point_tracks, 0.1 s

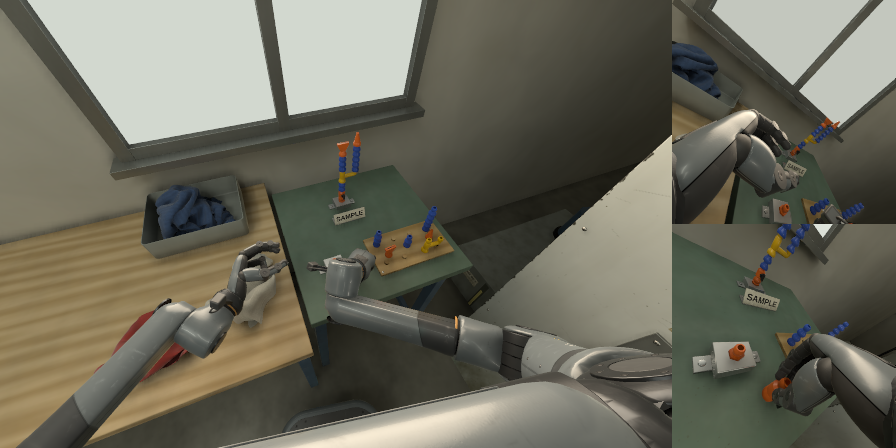R 61 146 774, 5 60 80, 49 -71 50, 12, tips 17 32 123, 25 60 125, 6 62 125, -13 40 65. L -143 79 641, 85 -27 45, 51 67 -55, 33, tips 17 -22 124, 26 -72 125, 6 -72 125, -13 -40 67. Base. Head -10 51. Camera 1542, 0 -63 -78
0: (356.5, 251.8, 0.678)
1: (353.3, 276.9, 0.766)
2: (358.1, 268.1, 0.782)
3: (0.017, 0.032, 0.123)
4: (0.025, 0.060, 0.125)
5: (0.006, 0.062, 0.125)
6: (-0.013, 0.040, 0.065)
10: (225.9, 272.7, 0.587)
11: (280.9, 263.2, 0.627)
12: (272.6, 247.3, 0.656)
13: (0.017, -0.022, 0.124)
14: (0.026, -0.072, 0.125)
15: (0.006, -0.072, 0.125)
16: (-0.013, -0.040, 0.067)
base: (0.000, 0.000, 0.000)
head: (-0.175, 0.888)

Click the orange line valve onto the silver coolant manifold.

0: (356.6, 249.3, 0.670)
1: (354.2, 273.3, 0.761)
2: (357.3, 267.8, 0.771)
3: (0.017, 0.038, 0.122)
4: (0.025, 0.058, 0.124)
5: (0.006, 0.058, 0.123)
10: (225.9, 272.6, 0.587)
11: (281.0, 263.2, 0.627)
12: (272.6, 247.2, 0.656)
14: (0.025, -0.072, 0.125)
head: (-0.178, 0.888)
